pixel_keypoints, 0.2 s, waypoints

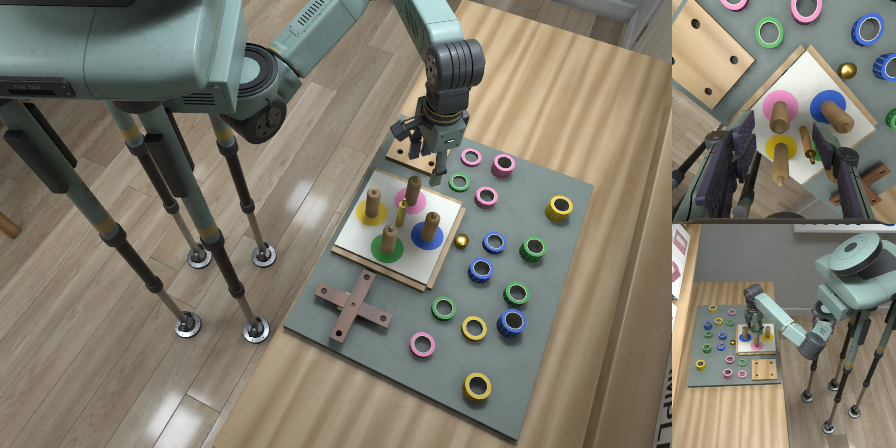R 173 -113 960, 0 48 88, 31 83 -46, 58. Base. Camera 1819, 0 -48 -88

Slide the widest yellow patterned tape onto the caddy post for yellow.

R655358509629395508647443508 B500500500
